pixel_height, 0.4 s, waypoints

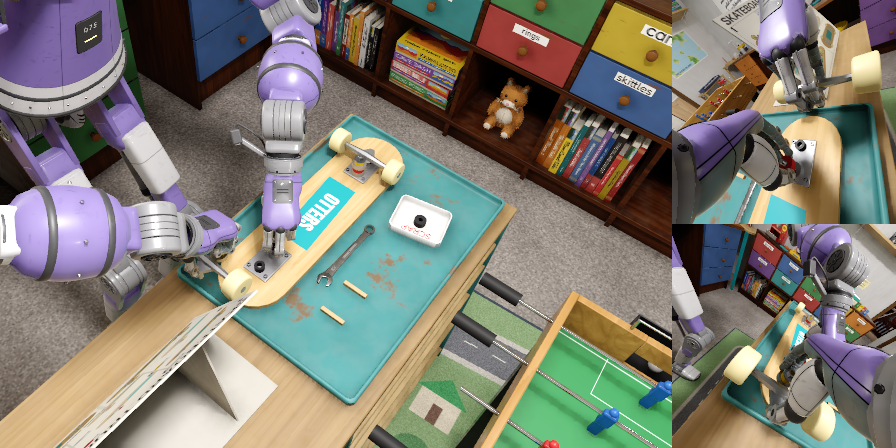R -135 865 573, 0 100 -1, 58 1 81, 56, tips 15 12 124, 23 82 125, 6 84 125, -10 43 56. L -31 901 643, 0 100 0, -6 0 100, 17, tips 15 -30 124, 24 -61 125, 6 -63 125, -10 -42 56. Base. Camera 967, 7 79 60, 100 -9 0

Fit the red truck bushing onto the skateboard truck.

R209256103500500500485t500519498i499492500m501489498r500500500 L272244049500500500485t502486496i499507498m500506498r500500501 B500500500
